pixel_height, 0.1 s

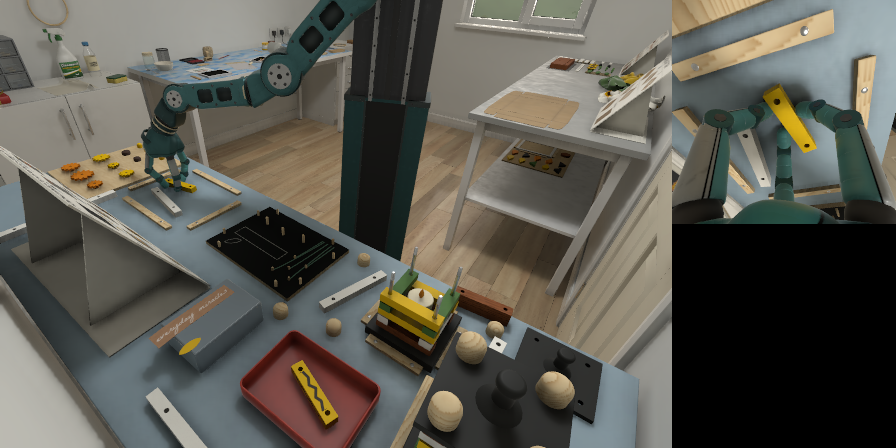R -434 485 850, 0 100 0, 99 0 11, 30, tips 0 -23 152, 21 12 152, -20 11 153. Base. Camera 501, 2 58 81, 100 -3 0

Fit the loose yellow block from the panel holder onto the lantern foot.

R172178027500500500480t500504498i493496497m506497497 B500500500
